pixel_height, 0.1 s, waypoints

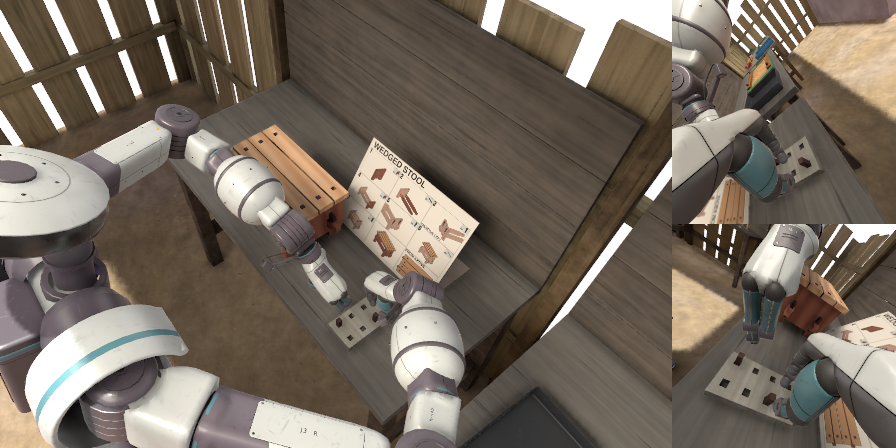R 110 1235 667, 1 100 0, -53 1 85, 9, tips 21 37 153, 23 79 155, 9 54 93. L -9 1208 671, 16 98 14, -69 1 73, 9, tips 22 -37 153, 23 -79 154, 9 -54 93. Base. Camera 1323, 0 79 61, 100 0 0

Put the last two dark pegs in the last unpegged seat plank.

R377306088500500500501t500500500i500500500m500500500 L337311093502498499499t500500500i500499500m500500500 B500501500
